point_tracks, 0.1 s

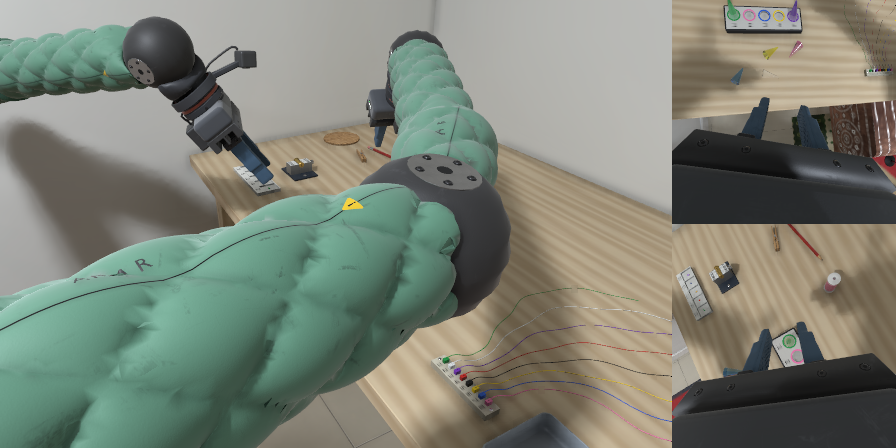R 104 -163 970, -9 42 90, 98 -9 15, 36. L -111 -84 762, 56 66 50, 21 48 -85, 41. Camera 482, 0 -87 -49
0: (402.8, 96.7, 0.862)
1: (375.0, 138.5, 0.966)
2: (403.5, 136.5, 0.974)
10: (205.6, 105.0, 0.702)
11: (262.8, 174.8, 0.737)
12: (259.3, 159.4, 0.788)

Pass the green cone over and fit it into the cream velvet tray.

done
